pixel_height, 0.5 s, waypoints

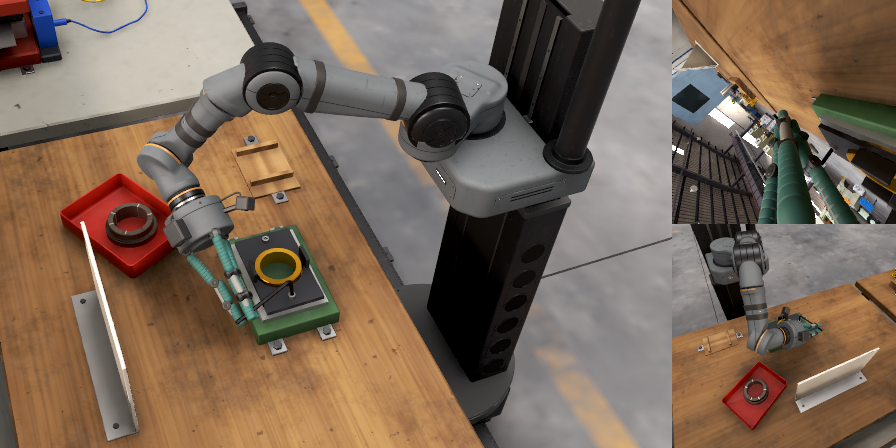R -75 1118 836, 51 46 -73, -32 89 33, 12. Base. Camera 1209, 5 73 68, 100 -6 0

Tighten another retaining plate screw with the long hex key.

R243311090500507501488 B500500500
